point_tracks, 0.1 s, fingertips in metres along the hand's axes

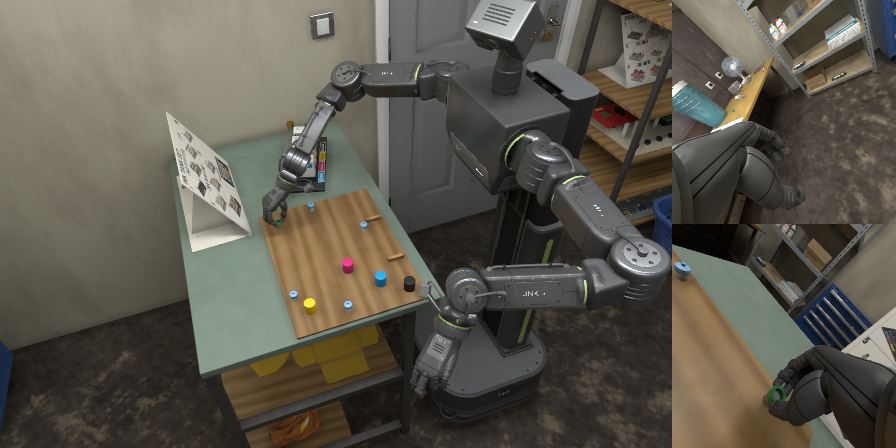R -179 -9 1571, 7 72 69, -85 40 -34, 13, tips 12 25 105, 20 51 106, 5 49 105, -8 33 51, -17 33 46. L 175 296 974, 7 72 69, 60 -58 55, 39, tips 13 -13 105, 20 -65 106, 6 -65 105, -9 -34 56, -18 -33 50. Base. Camera 1127, -7 -72 -69
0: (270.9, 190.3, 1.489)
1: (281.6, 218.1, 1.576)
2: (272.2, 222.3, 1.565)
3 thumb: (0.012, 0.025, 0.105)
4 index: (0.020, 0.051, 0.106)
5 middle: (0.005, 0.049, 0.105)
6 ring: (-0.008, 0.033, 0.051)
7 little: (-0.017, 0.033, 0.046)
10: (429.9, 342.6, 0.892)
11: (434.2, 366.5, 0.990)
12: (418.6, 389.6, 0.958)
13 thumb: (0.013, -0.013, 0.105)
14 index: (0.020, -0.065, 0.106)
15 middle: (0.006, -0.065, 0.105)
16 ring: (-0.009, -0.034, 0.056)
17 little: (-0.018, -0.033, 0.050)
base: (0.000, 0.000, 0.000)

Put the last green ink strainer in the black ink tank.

0: (274.5, 169.2, 1.511)
1: (283.5, 198.8, 1.595)
2: (277.5, 200.9, 1.590)
3 thumb: (0.015, 0.037, 0.101)
4 index: (0.019, 0.043, 0.103)
5 middle: (0.005, 0.045, 0.103)
6 ring: (-0.008, 0.033, 0.050)
7 little: (-0.017, 0.033, 0.045)
10: (430.0, 342.1, 0.892)
11: (434.4, 366.0, 0.991)
12: (418.6, 389.2, 0.958)
15 middle: (0.006, -0.066, 0.105)
16 ring: (-0.009, -0.033, 0.056)
17 little: (-0.018, -0.033, 0.049)
